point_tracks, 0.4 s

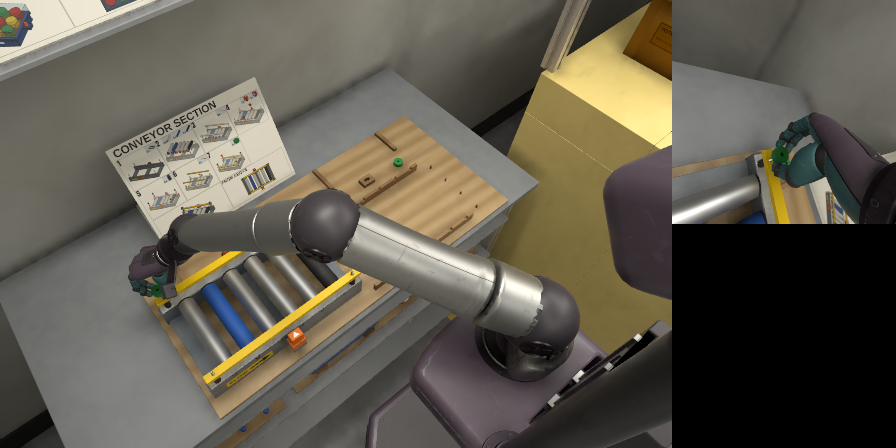R -388 143 1075, -2 56 83, -100 -3 0, 19, tips 15 30 124, 24 65 125, 6 64 125, -10 43 56, -22 41 51. Base. Camera 1130, -1 -56 -83
0: (140.2, 261.0, 0.976)
1: (166.1, 288.6, 1.075)
2: (148.0, 288.0, 1.075)
3: (0.015, 0.030, 0.124)
4: (0.024, 0.065, 0.125)
5: (0.006, 0.064, 0.125)
6: (-0.010, 0.043, 0.056)
7: (-0.022, 0.041, 0.051)
base: (0.000, 0.000, 0.000)

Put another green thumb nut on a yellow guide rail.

0: (142.7, 264.3, 0.989)
1: (164.8, 291.5, 1.088)
2: (153.6, 291.1, 1.088)
3: (0.017, 0.043, 0.121)
4: (0.023, 0.056, 0.123)
5: (0.006, 0.060, 0.123)
7: (-0.021, 0.041, 0.051)
